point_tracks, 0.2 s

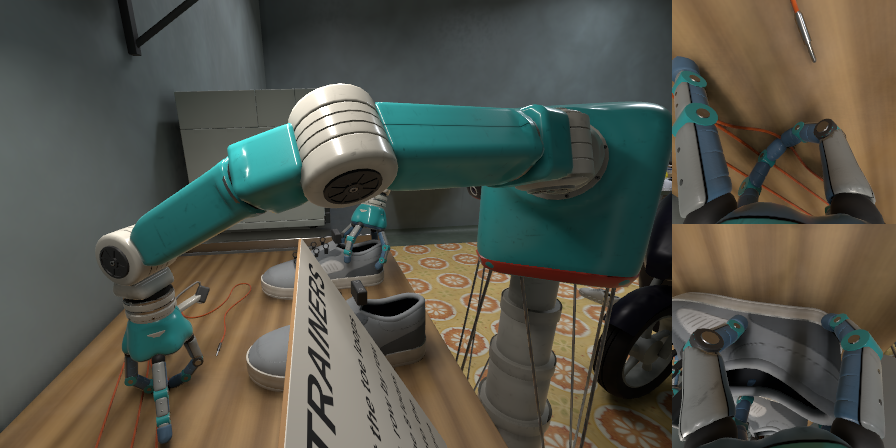R 56 82 759, -23 97 -1, 81 18 -56, 91, tips 0 -57 123, 59 0 124, 0 48 123, -54 0 123. L -242 238 476, 3 95 30, 91 -15 38, 0, tips 0 5 111, 97 0 108, 0 -6 111, -96 0 109. Base. Camera 364, -3 -95 -30
0: (370.7, 207.9, 0.760)
1: (339.4, 252.5, 0.789)
2: (380.2, 264.2, 0.728)
3: (0.000, -0.057, 0.123)
4: (0.059, 0.000, 0.124)
5: (0.000, 0.048, 0.123)
6: (-0.054, 0.000, 0.123)
10: (152.9, 314.6, 0.440)
11: (176.6, 383.8, 0.480)
12: (161.5, 388.4, 0.472)
13: (0.000, 0.005, 0.111)
14: (0.097, 0.000, 0.108)
15: (0.000, -0.006, 0.111)
16: (-0.096, 0.000, 0.109)
base: (0.000, 0.000, 0.000)

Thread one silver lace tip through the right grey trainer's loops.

0: (370.2, 208.3, 0.761)
1: (341.7, 253.7, 0.785)
2: (377.1, 263.6, 0.732)
3: (0.000, -0.021, 0.117)
4: (0.010, -0.004, 0.115)
5: (0.000, 0.002, 0.107)
6: (-0.006, -0.004, 0.110)
10: (152.6, 315.6, 0.440)
11: (176.5, 384.8, 0.480)
12: (161.3, 389.4, 0.472)
13: (0.000, 0.000, 0.111)
15: (0.000, -0.001, 0.113)
